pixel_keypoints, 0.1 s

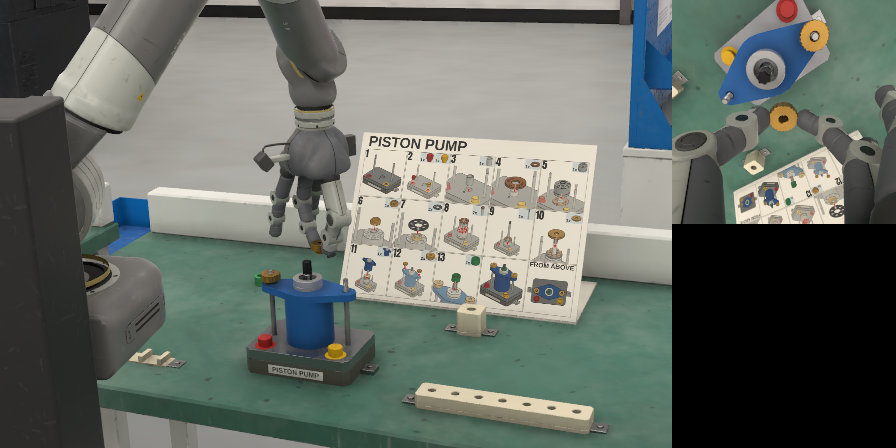R -23 20 1710, 4 95 32, -49 -26 83, 24, tips 0 -25 176, 30 95 176, 0 22 178, -30 95 176. Base. Camera 745, -4 -95 -31

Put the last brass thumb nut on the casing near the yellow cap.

R495414477504533481493526473t500510497i500500500m500484494r500500499
